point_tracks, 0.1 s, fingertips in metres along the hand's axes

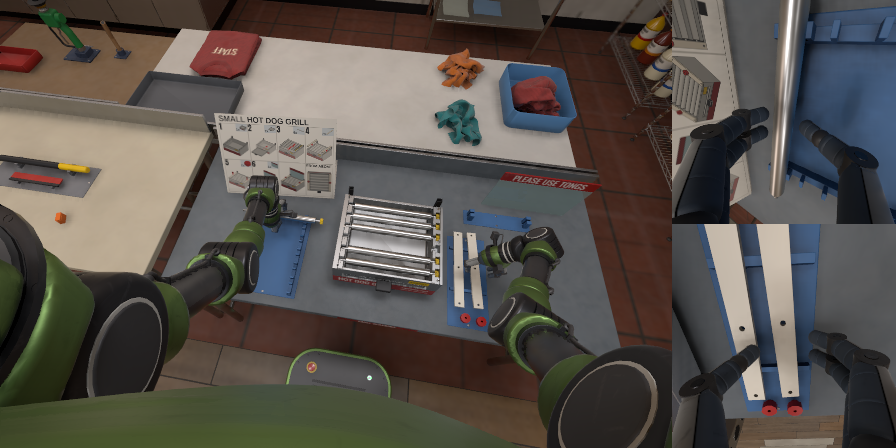R 469 152 1000, 0 47 88, 99 10 -6, 53, tips 0 -36 145, 12 35 147, -12 35 147. L -201 -31 1113, 8 2 100, -15 99 0, 33, tips 0 26 145, 12 -25 147, -12 -25 147. Base. Camera 1015, 0 -47 -89
0: (495.7, 255.9, 0.894)
1: (467.2, 268.3, 1.002)
2: (490.2, 270.8, 0.998)
3 thumb: (0.000, -0.036, 0.145)
4 index: (0.012, 0.035, 0.147)
5 middle: (-0.012, 0.035, 0.147)
10: (270.0, 212.9, 0.993)
11: (278.4, 221.8, 1.112)
12: (280.6, 207.3, 1.113)
13 thumb: (0.000, 0.026, 0.145)
14 index: (0.012, -0.025, 0.147)
15 middle: (-0.012, -0.025, 0.147)
base: (0.000, 0.000, 0.000)

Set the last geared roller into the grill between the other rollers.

0: (495.7, 255.9, 0.894)
1: (467.3, 268.3, 1.002)
2: (490.3, 270.8, 0.998)
5 middle: (-0.012, 0.035, 0.146)
10: (271.1, 212.9, 1.003)
11: (279.5, 220.6, 1.123)
12: (281.3, 208.4, 1.123)
13 thumb: (0.000, 0.022, 0.145)
14 index: (0.012, -0.020, 0.147)
15 middle: (-0.012, -0.020, 0.147)
